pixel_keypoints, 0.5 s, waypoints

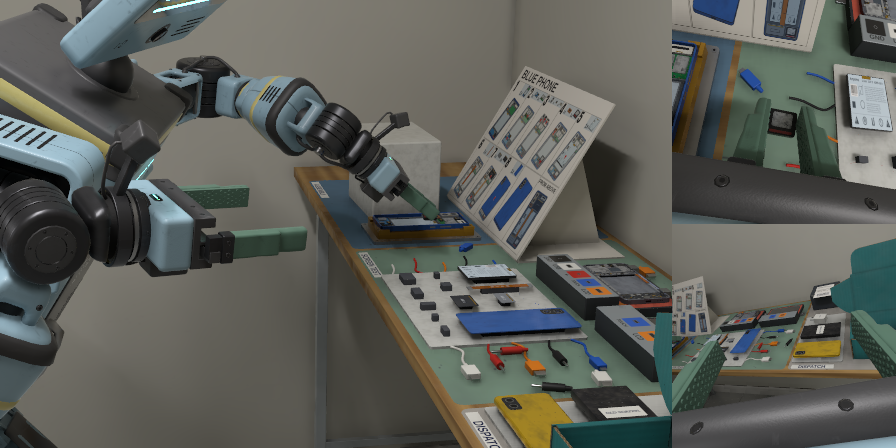R -68 -7 1038, 86 -6 50, 49 33 -81, 110. L 154 -25 1859, 76 60 25, 9 29 -95, 24. Base. Camera 585, 1 -96 -28

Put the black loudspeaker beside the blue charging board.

R304500500 L503402549556469554552460550 B500500500
